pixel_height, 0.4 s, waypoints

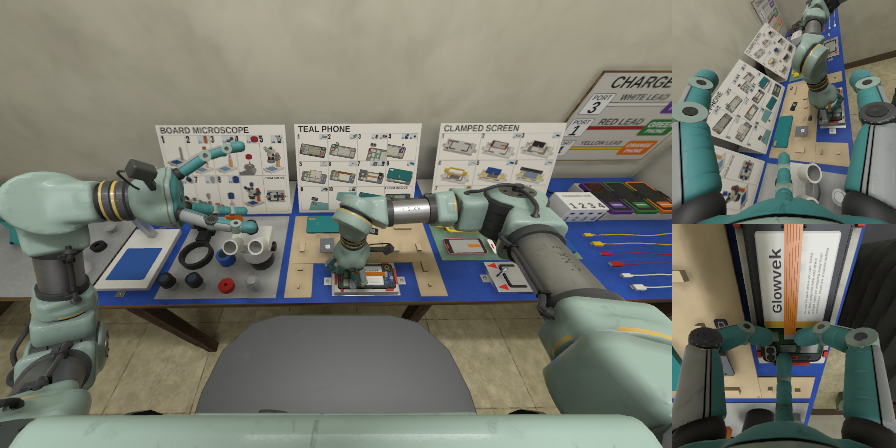R 39 569 313, 0 100 0, -49 0 -87, 26, tips 0 -21 133, 18 11 133, -18 11 133. L -168 268 301, 90 26 36, 38 -3 -92, 142, tips 0 82 147, 71 -41 147, -71 -41 147. Base. Head 0 49. Camera 599, 0 75 66, 100 0 0

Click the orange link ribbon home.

R349268054500499499499t500500500i500500500m500500500 L241194331500500500500 B500500500 E499499
